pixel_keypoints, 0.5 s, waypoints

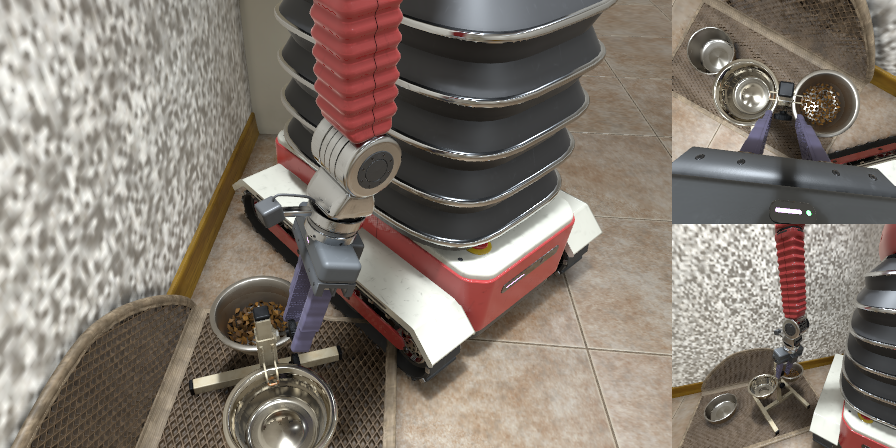R -53 142 713, -27 81 52, -27 -59 77, 44. Camera 819, -1 -76 -65

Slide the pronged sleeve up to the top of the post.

R475532544465672496456635509
